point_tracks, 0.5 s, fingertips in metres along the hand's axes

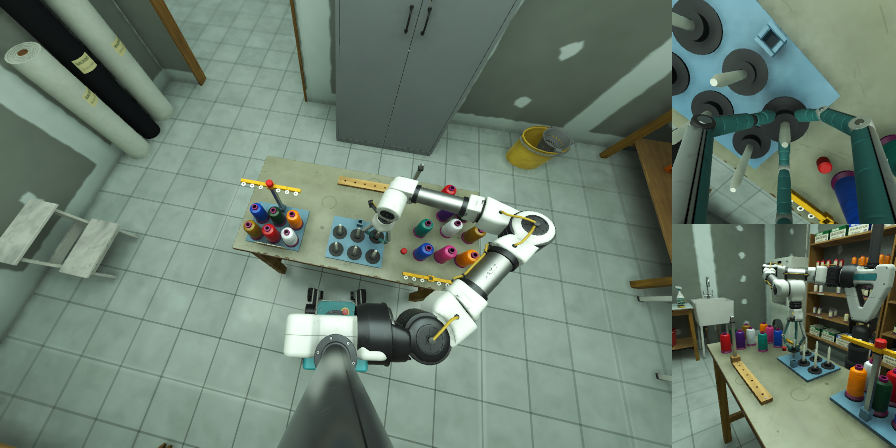R 176 49 1012, 0 37 93, 100 -5 2, 26, tips 0 -18 198, 17 11 199, -18 11 199. Base. Camera 1033, 0 -36 -93
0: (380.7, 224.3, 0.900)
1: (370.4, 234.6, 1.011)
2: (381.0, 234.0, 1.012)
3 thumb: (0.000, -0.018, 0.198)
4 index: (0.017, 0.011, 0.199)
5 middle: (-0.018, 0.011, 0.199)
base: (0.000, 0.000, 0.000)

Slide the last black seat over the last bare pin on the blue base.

0: (379.0, 227.9, 0.938)
1: (368.9, 237.4, 1.049)
2: (379.8, 236.8, 1.050)
3 thumb: (0.000, -0.020, 0.199)
4 index: (0.019, 0.012, 0.199)
5 middle: (-0.019, 0.011, 0.199)
